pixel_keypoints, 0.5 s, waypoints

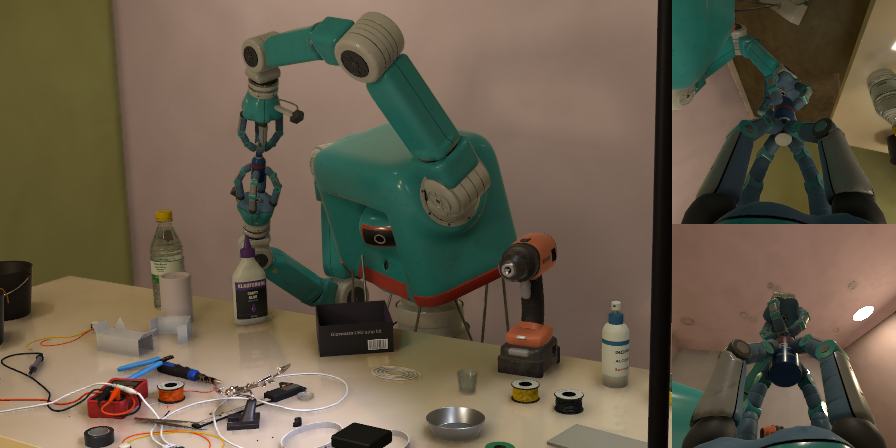R -159 -109 2266, 8 -79 -60, -19 58 -79, 21, tips 0 -16 123, 18 0 123, 0 19 122, -17 0 123. L -154 -158 2227, -9 80 60, 16 60 -78, 10, tips 0 10 121, 11 0 123, 0 -13 123, -12 0 122. Camera 1238, -4 -98 -21

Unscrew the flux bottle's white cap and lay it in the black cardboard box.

R420489500424414497421425502t500521487i470500481m500473483r529500481 L426305500424385502423377498t500479485i465497469m499537465r536497469
